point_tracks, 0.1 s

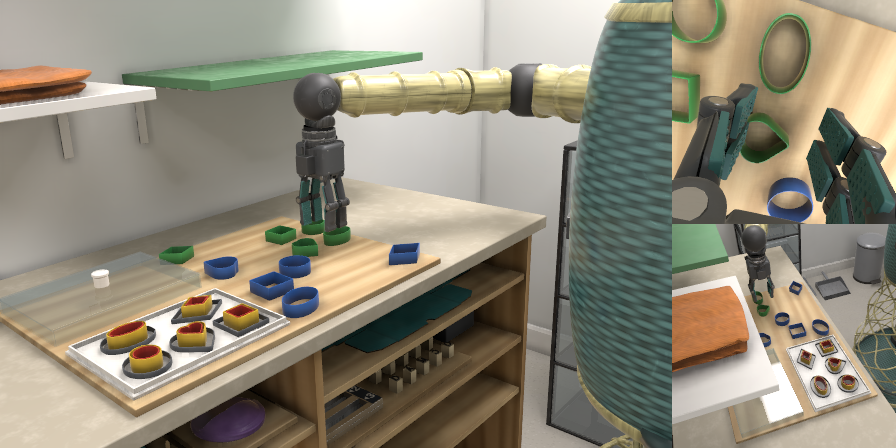R -25 -13 1300, 4 95 31, 71 19 -68, 55. Camera 469, -4 -95 -31
0: (319.1, 155.3, 1.263)
1: (309.0, 212.8, 1.326)
2: (336.1, 219.8, 1.275)

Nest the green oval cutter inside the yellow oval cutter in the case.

0: (329.0, 154.5, 1.299)
1: (318.1, 210.7, 1.360)
2: (346.3, 216.8, 1.312)
